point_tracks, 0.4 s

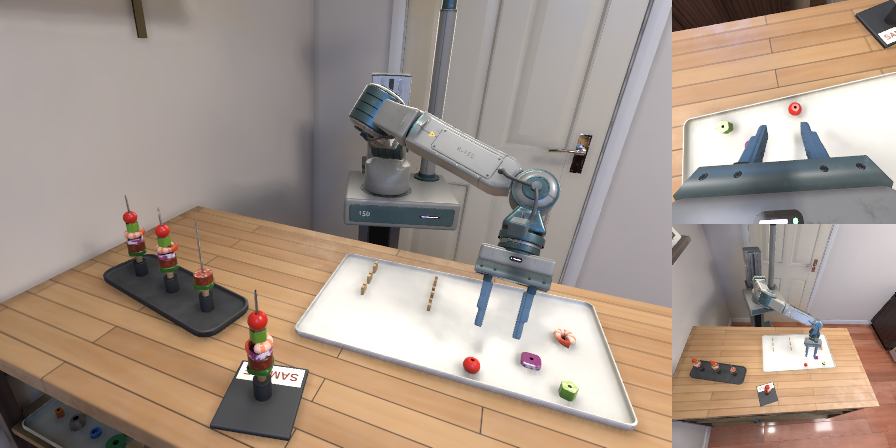R 260 162 618, -31 95 -11, -87 -23 43, 46. Camera 471, 3 -91 -42
0: (516.4, 252.5, 0.630)
1: (519.7, 331.3, 0.603)
2: (475.9, 317.0, 0.632)

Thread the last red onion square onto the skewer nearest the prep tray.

0: (550.9, 258.4, 0.624)
1: (561.1, 338.5, 0.596)
2: (514.6, 326.2, 0.620)
